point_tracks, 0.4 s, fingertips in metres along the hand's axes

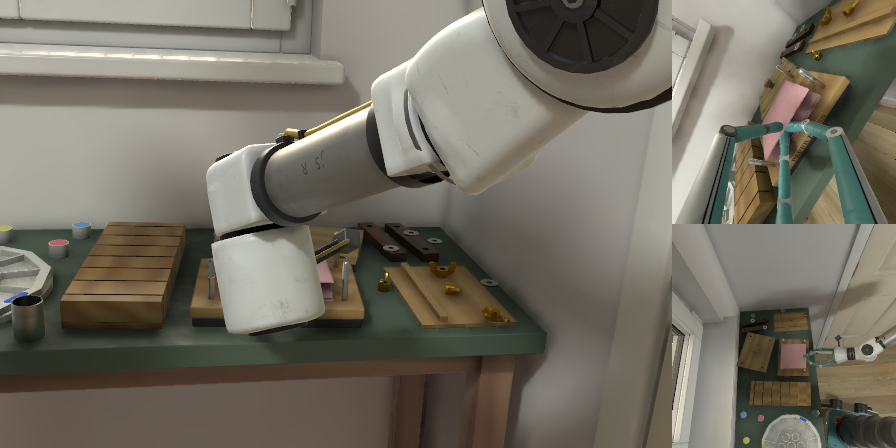R -73 66 870, -7 7 99, -3 100 -7, 1, tips 0 -8 199, 5 4 199, -5 4 199. Base. Camera 380, 5 -95 -30
0: (270.8, 280.9, 0.751)
1: (272.2, 271.5, 0.871)
2: (271.7, 289.5, 0.869)
3 thumb: (0.000, -0.008, 0.199)
4 index: (0.005, 0.004, 0.199)
5 middle: (-0.005, 0.004, 0.199)
base: (0.000, 0.000, 0.000)

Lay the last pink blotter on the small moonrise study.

0: (270.9, 278.8, 0.751)
1: (272.4, 264.4, 0.871)
2: (271.5, 294.2, 0.869)
3 thumb: (0.000, -0.013, 0.199)
4 index: (0.012, 0.006, 0.200)
5 middle: (-0.012, 0.007, 0.200)
